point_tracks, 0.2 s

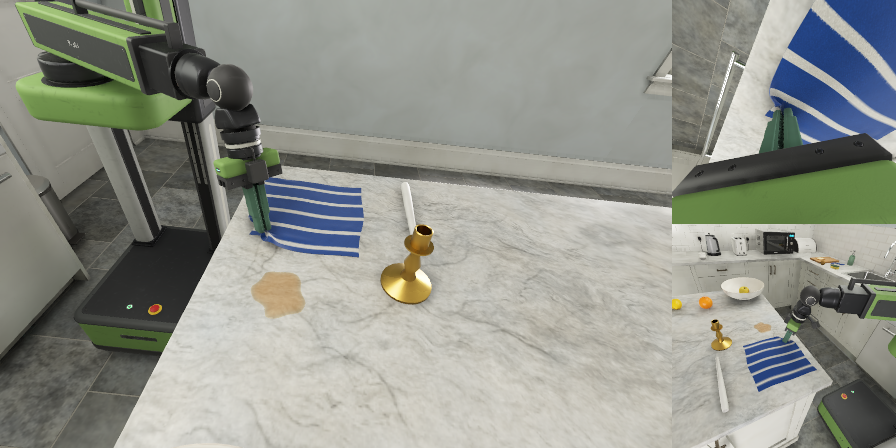R -150 1 638, 11 89 44, 78 -35 53, 4. Camera 1352, 9 -77 -64
0: (247.9, 166.2, 0.585)
1: (255.9, 225.6, 0.632)
2: (266.5, 221.5, 0.644)

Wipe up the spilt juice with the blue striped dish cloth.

0: (248.6, 167.1, 0.585)
1: (256.3, 226.6, 0.631)
2: (267.9, 222.0, 0.645)
